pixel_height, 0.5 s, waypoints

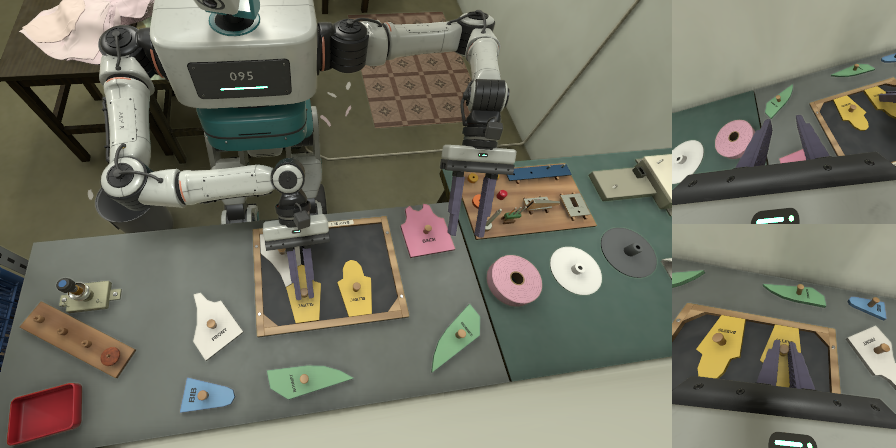R -28 772 223, 12 73 -68, -98 0 -18, 16. L 301 647 322, -4 65 -76, -100 0 5, 45. Base. Camera 805, 5 89 45, 100 -5 0

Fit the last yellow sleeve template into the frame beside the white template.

R303291031500500500529 L465229157 B500500500
